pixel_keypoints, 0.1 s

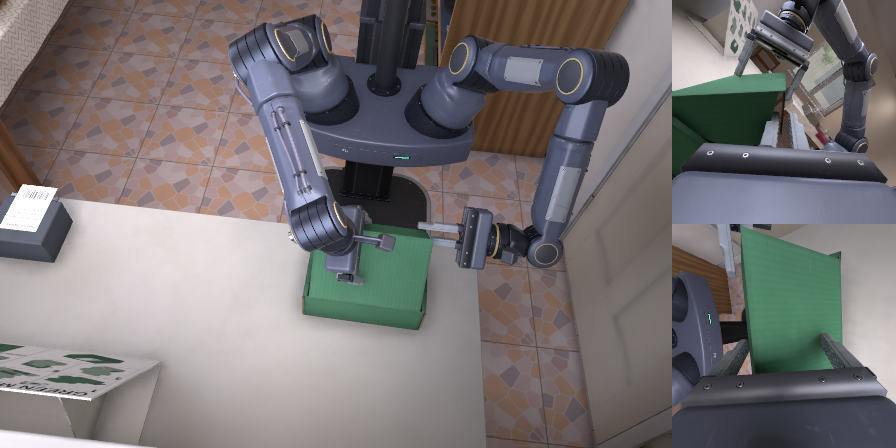R 48 49 1029, 33 22 92, -13 97 -19, 104. L 167 16 1045, -99 -12 2, 11 -97 -20, 13. Base. Camera 1790, 5 -57 -82

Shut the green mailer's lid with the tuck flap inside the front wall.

R504519501528493501521584501 L656525500596498499593528500 B500500500
